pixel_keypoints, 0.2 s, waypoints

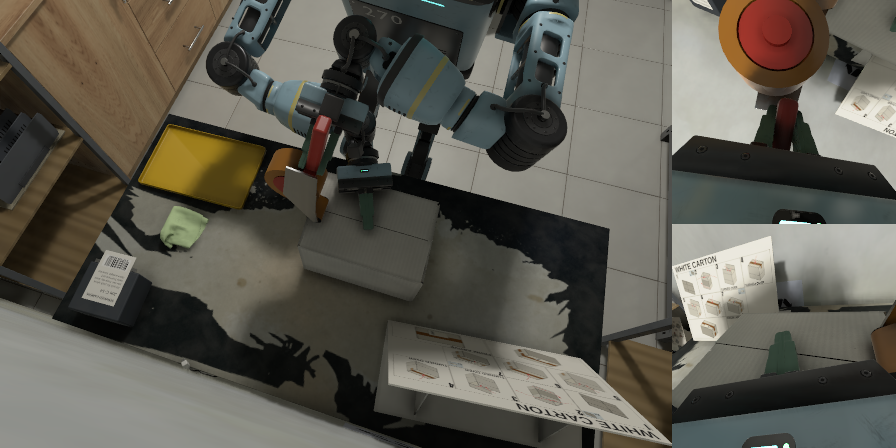R 66 0 881, 8 99 -15, -100 8 -1, 0. L -39 -100 721, -35 93 13, 94 35 2, 22. Base. Camera 1727, -2 -40 -92

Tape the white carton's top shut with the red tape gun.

R526418507535501511526502511 L515320504494424505483417504 B500500500
